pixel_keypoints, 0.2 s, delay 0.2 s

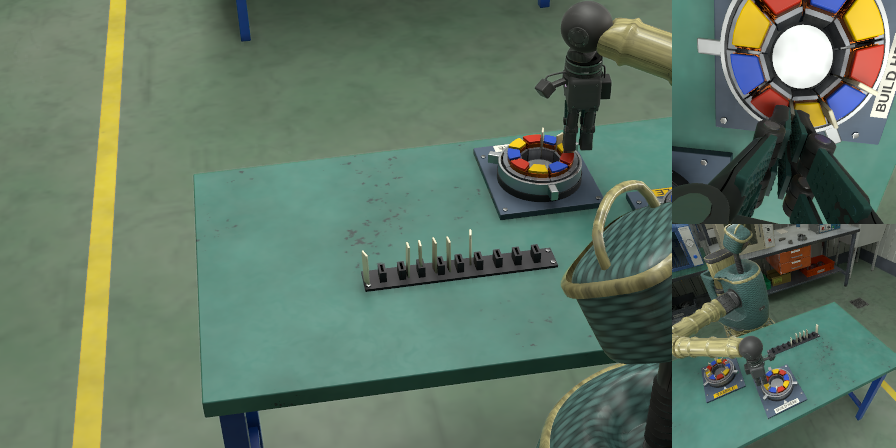R 443 -154 2013, 7 79 61, 5 -62 79, 2. Base. Camera 1234, -6 -79 -61

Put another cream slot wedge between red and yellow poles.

R742303506739391507738382505
